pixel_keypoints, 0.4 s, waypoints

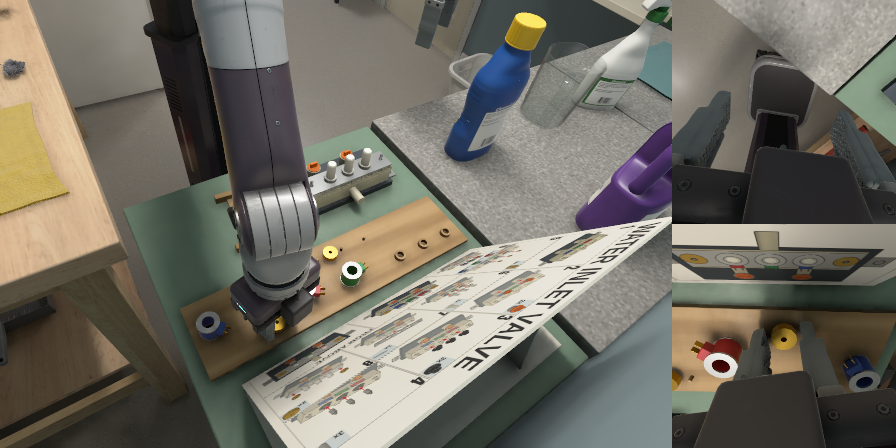R -79 128 529, -12 60 79, -70 52 -49, 30. L 187 -371 749, -11 60 79, -49 66 -57, 94. Base. Camera 536, 11 -60 -79

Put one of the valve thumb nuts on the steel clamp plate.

R440575501446634487435648515 L619120500 B500500501
